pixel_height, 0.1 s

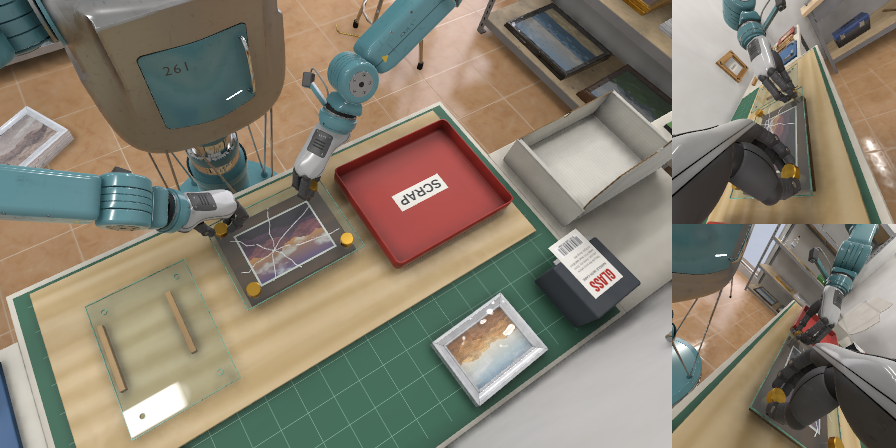R -164 701 336, -1 100 0, 88 1 47, 17, tips 16 29 124, 24 60 125, 7 61 125. L -4 701 436, 1 100 1, 48 -1 87, 17, tips 14 -30 124, 23 -61 125, 6 -62 125. Base. Camera 768, 6 89 45, 100 -6 0

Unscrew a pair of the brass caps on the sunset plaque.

R219227068500459500484t500516496i499493498m500496498 L311183067499460499485t502485496i499508497m500507497 B500500500
